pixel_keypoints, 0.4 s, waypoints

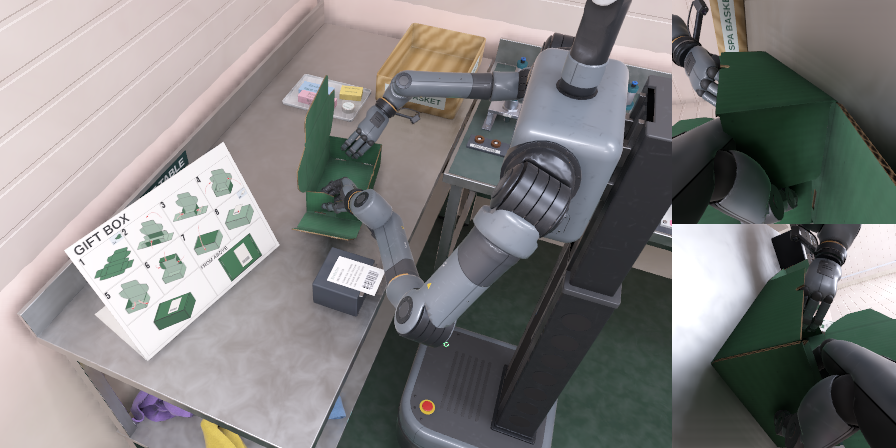R 55 -213 1633, -57 50 65, -34 58 -74, 3, tips 15 44 119, 25 61 124, 6 65 124, -14 69 122. L -23 -53 1493, -76 23 61, -31 69 -65, 0, tips 16 -40 122, 24 -55 124, 6 -52 124, -13 -51 121. Base. Camera 1099, 0 -67 -74

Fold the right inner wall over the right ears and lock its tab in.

R547370504518392503516396508t506520490i498481492m500491497r501492497 L526457504489477504492469504t506467482i498521489m500511494r500501500 B500500500
